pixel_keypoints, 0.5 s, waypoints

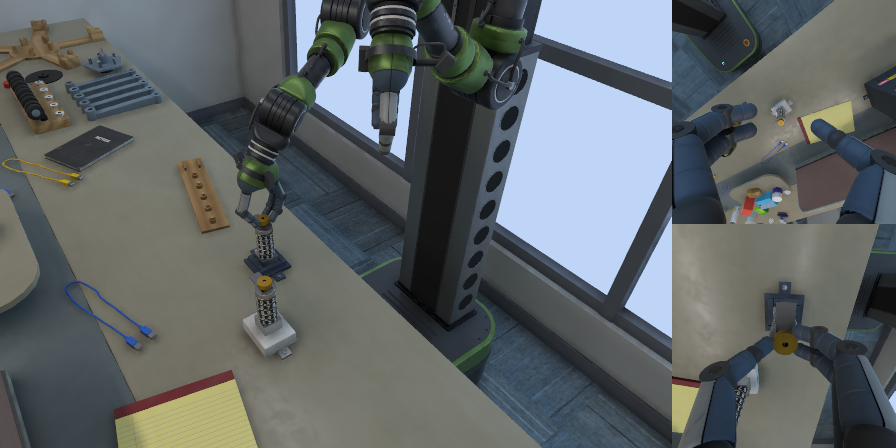R -158 -14 1140, -1 76 65, 72 -44 53, 19, tips 0 -19 145, 12 17 146, -12 17 146. L 70 -126 776, -1 78 63, -6 63 -77, 55, tips 0 37 134, 12 -35 135, -12 -36 135. Base. Camera 848, 1 -78 -63

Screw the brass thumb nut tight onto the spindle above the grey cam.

R420418503419486512431489490t500508498i500494498m500493498 L553251500547391498547350502t500500500i500500500m500500500 B500500500
